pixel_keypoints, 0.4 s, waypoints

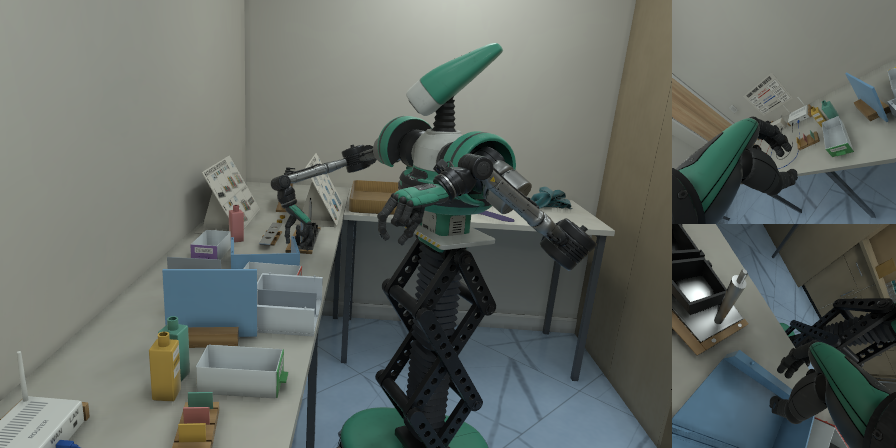R -148 65 1963, -24 97 5, 95 23 21, 36, tips 15 21 124, 24 72 125, 6 72 125, -10 40 66, -21 39 59. L 123 24 1135, -37 91 17, 89 29 36, 26, tips 15 -26 125, 23 -67 125, 7 -67 125, -10 -41 66, -22 -39 59. Base. Camera 719, 4 -96 -29

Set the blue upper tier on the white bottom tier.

R467493506451538506466543506t500500500i500500500m500500500r500500500l500500500 L580438499567521501546511498t500500500i500501500m500500500r500500499l500500500 B500500500
